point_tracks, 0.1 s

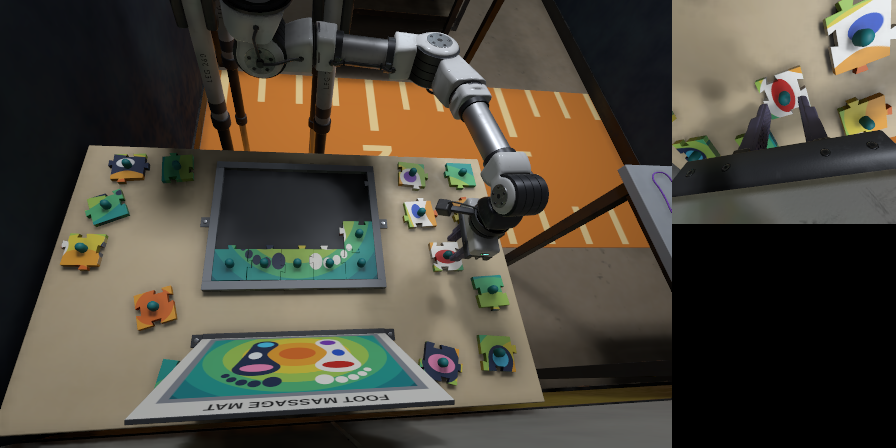R 260 51 732, -14 43 89, 3 -90 44, 36. Base. Camera 711, 12 -43 -89
0: (483.1, 222.5, 0.625)
1: (455.6, 258.4, 0.720)
2: (452.5, 234.8, 0.745)
base: (0.000, 0.000, 0.000)

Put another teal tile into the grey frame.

0: (483.4, 223.5, 0.628)
1: (456.6, 259.4, 0.722)
2: (453.3, 235.8, 0.747)
